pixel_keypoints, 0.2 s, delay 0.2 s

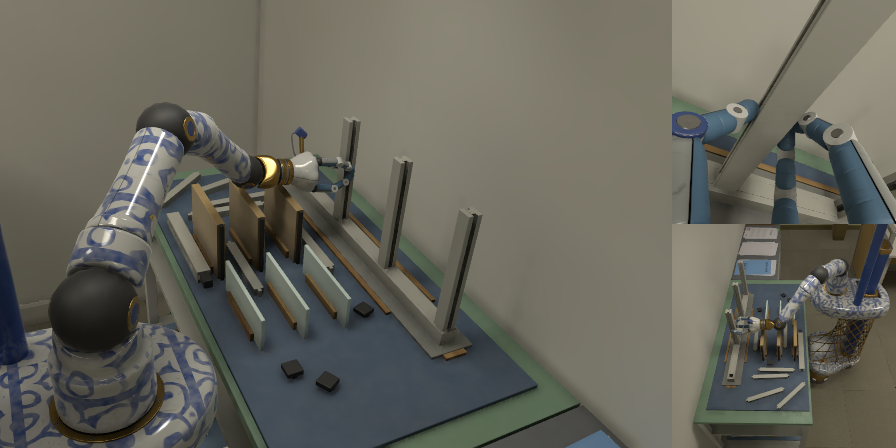R 26 -124 1442, 89 -4 46, 42 48 -77, 19, tips 0 -34 146, 6 6 147, -7 6 148. Base. Camera 818, 9 -85 -51

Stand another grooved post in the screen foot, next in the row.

R464422501504415506515430496t500488500i514507499m485507499 B500500500
